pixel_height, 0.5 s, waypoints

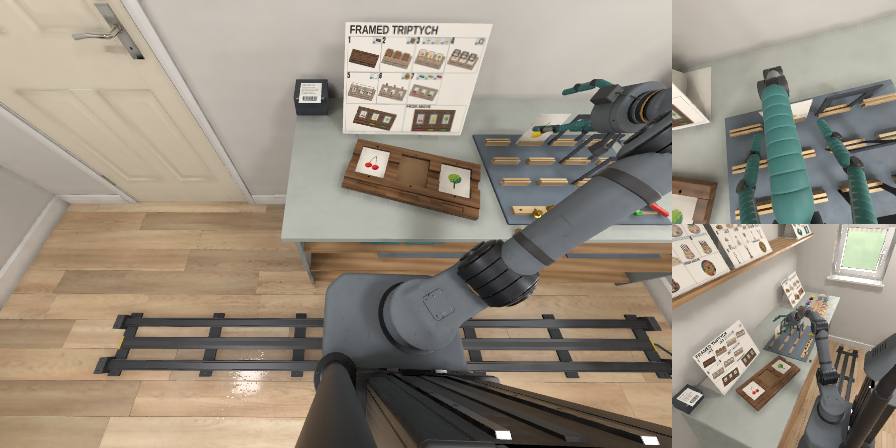R 658 440 589, 1 67 74, 87 -37 33, 113. Base. Camera 565, 0 89 47, 100 0 0

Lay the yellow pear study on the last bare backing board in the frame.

R545117096501500500500 B500500500
